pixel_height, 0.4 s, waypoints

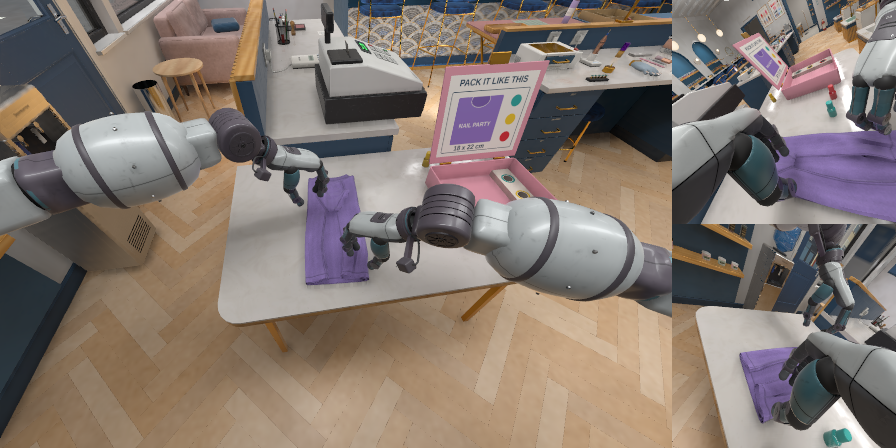R 63 527 340, -7 100 0, -73 -5 68, 39, tips 21 29 153, 30 88 154, 5 88 155. L -73 484 508, 9 100 1, -81 8 -59, 39, tips 21 -28 153, 30 -88 155, 6 -88 155. Base. Head -5 50. Camera 621, 0 77 64, 100 0 0

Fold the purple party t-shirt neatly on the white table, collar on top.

R363255092501518503504t501497500i500502500m500502500 L306205132500476497504t500502500i500498500m500499500 B500500500 E500500
